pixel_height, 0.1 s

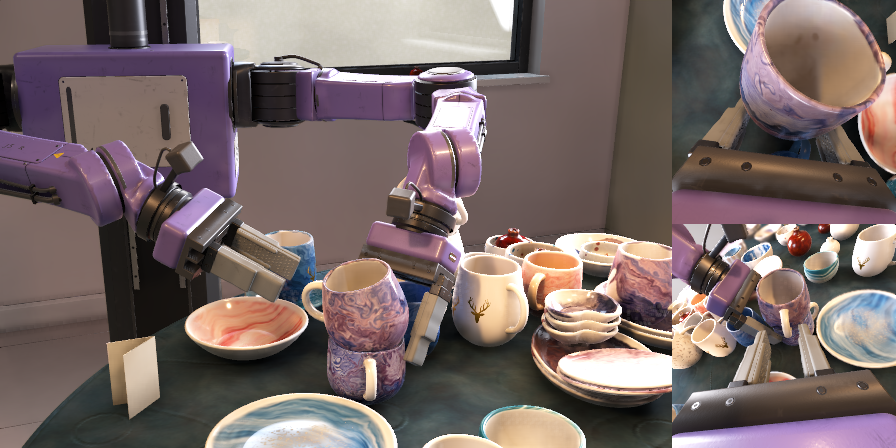R -62 290 737, 88 43 -21, -31 16 -94, 36. L 46 363 729, -35 82 -44, -80 -2 60, 78. Camera 414, 0 30 95, 100 0 0

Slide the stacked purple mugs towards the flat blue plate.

R281277121 L380340051500500500496
